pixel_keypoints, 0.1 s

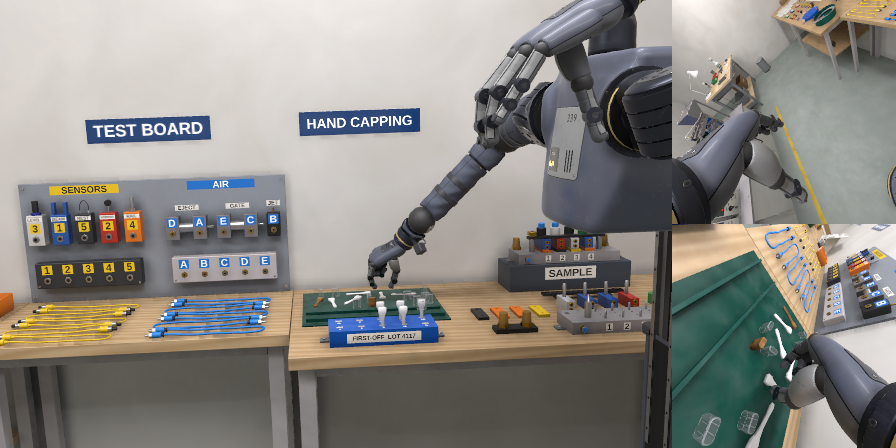R 132 171 1711, 3 87 50, -100 4 -2, 17, tips 15 24 125, 15 69 126, 7 43 74, -10 40 66, -21 39 60. L 213 -94 628, 4 99 17, 100 -4 2, 96, tips 15 12 123, 21 -106 124, 4 -106 125, -13 -107 122, -28 -104 102. Base. Camera 505, -4 -99 -17

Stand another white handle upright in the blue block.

R546535510552589507539589507t500499500i500500500m500500500r500500500l500500500 L706183500 B500500500
